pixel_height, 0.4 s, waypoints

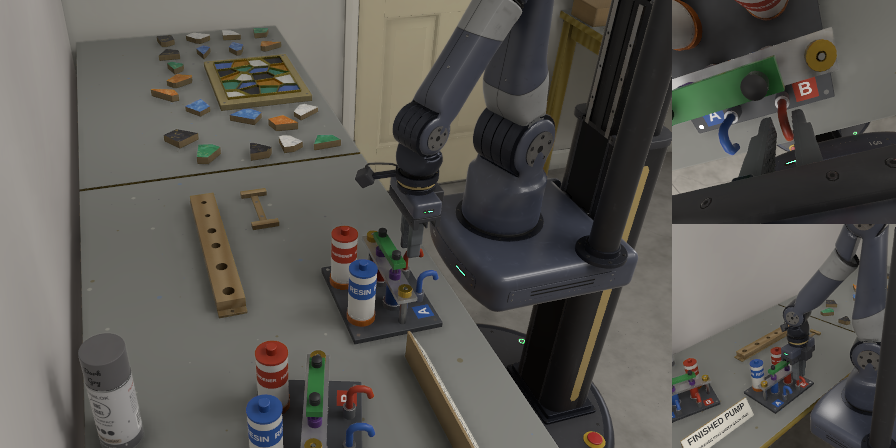R 142 731 985, 0 100 0, -29 0 96, 19. Base. Camera 808, 1 57 82, 100 -2 0

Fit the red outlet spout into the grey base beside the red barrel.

R414193181 B500500500
